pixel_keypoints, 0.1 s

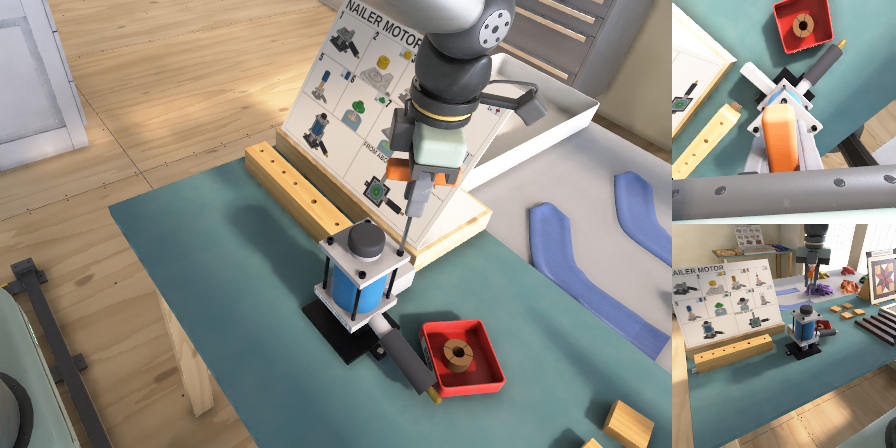R 95 -30 576, -9 70 71, -6 71 -70, 19. Camera 1474, 9 -70 -71

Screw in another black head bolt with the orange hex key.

R601335500573455487581470513
